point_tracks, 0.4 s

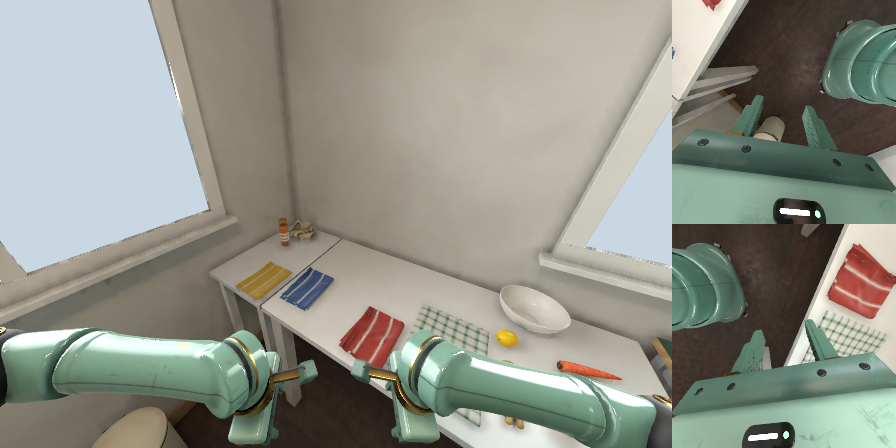R 111 345 420, -8 76 64, 0 -64 77, 57. L -114 346 418, 9 76 64, 0 64 -77, 56. Base. Head 0 28. Camera 716, 0 -88 -47
0: (413.2, 388.2, 0.343)
1: (398.4, 434.8, 0.391)
2: (390.2, 382.5, 0.450)
10: (253.5, 389.5, 0.342)
11: (269.5, 435.9, 0.389)
12: (277.9, 384.0, 0.447)
base: (0.000, 0.000, 0.000)
head: (0.002, 0.488)

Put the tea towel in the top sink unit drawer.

0: (413.6, 388.3, 0.343)
1: (398.8, 434.9, 0.391)
2: (390.6, 382.5, 0.450)
10: (253.9, 389.7, 0.341)
11: (269.9, 436.0, 0.389)
12: (278.2, 384.0, 0.447)
base: (0.018, -0.001, -0.216)
head: (0.002, 0.490)
